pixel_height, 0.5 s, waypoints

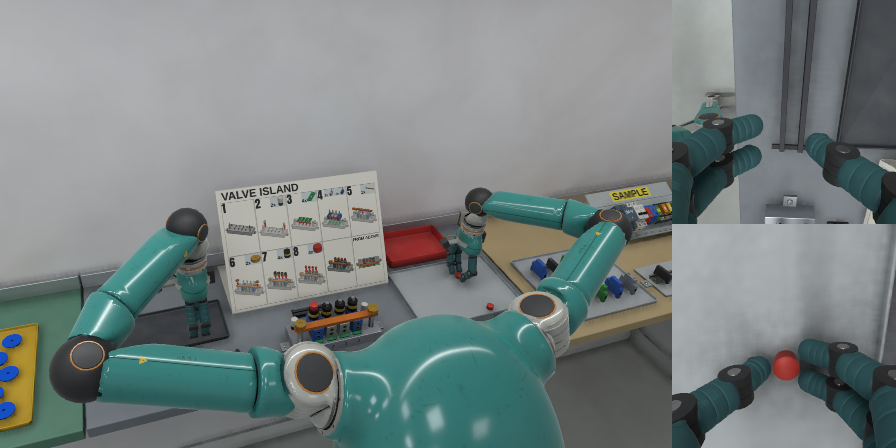R 403 961 1186, -1 100 3, -36 -3 93, 18, tips 0 -18 146, 12 18 146, -12 17 147. L -225 828 820, 0 100 0, -35 0 94, 28, tips 0 23 145, 12 -22 147, -12 -23 147. Base. Camera 982, 4 57 82, 100 -7 0

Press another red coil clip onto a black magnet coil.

R459272021501500500482t500503499i500493500m500497499 L196322154500500500501t500499500i500501499m500500500 B500500500
